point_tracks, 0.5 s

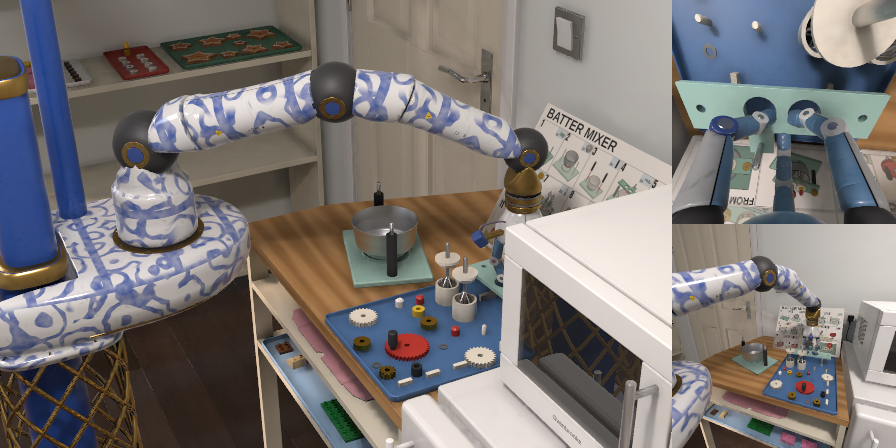R 319 105 1742, 4 90 44, 0 -44 90, 16, tips 0 -18 146, 12 6 146, -15 9 146. Base. Camera 1753, -4 -89 -45
0: (520.9, 221.5, 1.689)
1: (520.0, 288.6, 1.726)
2: (516.5, 278.2, 1.759)
3: (0.000, -0.018, 0.146)
4: (0.012, 0.006, 0.146)
5: (-0.015, 0.009, 0.146)
base: (0.000, 0.000, 0.000)

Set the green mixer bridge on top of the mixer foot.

0: (495.8, 164.2, 1.700)
1: (494.1, 230.2, 1.744)
2: (493.3, 224.8, 1.763)
3: (0.000, 0.001, 0.136)
4: (-0.013, -0.005, 0.129)
5: (0.010, -0.006, 0.129)
